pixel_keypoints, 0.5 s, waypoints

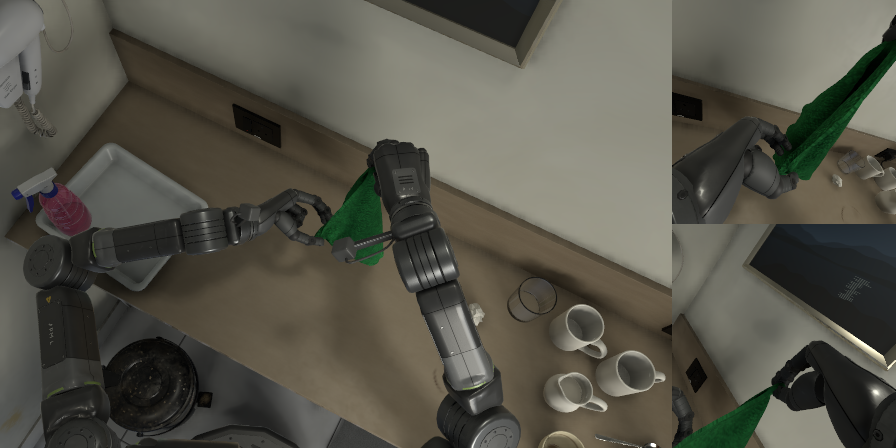R 65 -93 935, -13 -20 97, -8 -97 -21, 0, tips 16 37 125, 25 47 125, 8 49 127, -10 43 56, -22 42 51. L -27 8 1103, 79 46 41, -25 85 -46, 32, tips 15 -22 124, 24 -69 125, 7 -69 125, -10 -40 66, -21 -39 59. Camera 1258, 6 -39 -92

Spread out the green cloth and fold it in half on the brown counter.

R559423499t502524490i496490496m497488493r500500500l500500500 L433461502485520505489496499t500493500i500510500m500510500r500500499l500501499
